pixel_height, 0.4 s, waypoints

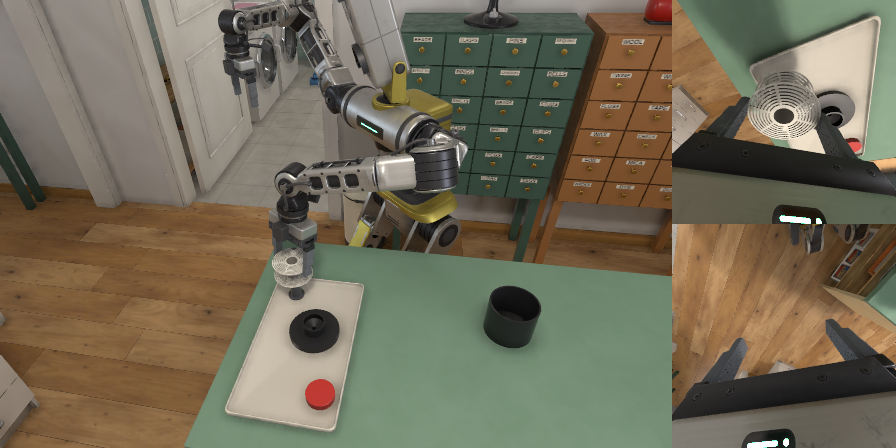R -292 509 1283, 0 100 0, 55 0 -83, 110. L -132 699 760, -10 99 -11, 72 0 -70, 91. Base. Camera 816, -3 62 79, 100 4 0

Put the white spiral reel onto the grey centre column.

R245095307 L293270083500500500489 B500500500
